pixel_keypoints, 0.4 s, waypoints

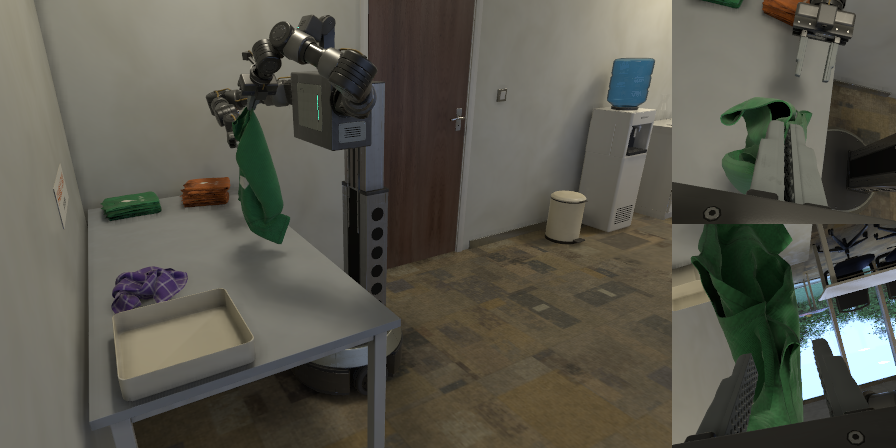R -323 -274 1699, 45 63 -63, 88 -23 41, 44. L -273 -383 1452, -36 45 82, 87 -15 47, 3. Base. Camera 1454, -2 -93 -36

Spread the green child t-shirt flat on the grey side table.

R409366473412393473426389470 L423283500418322499413323502 B500500500
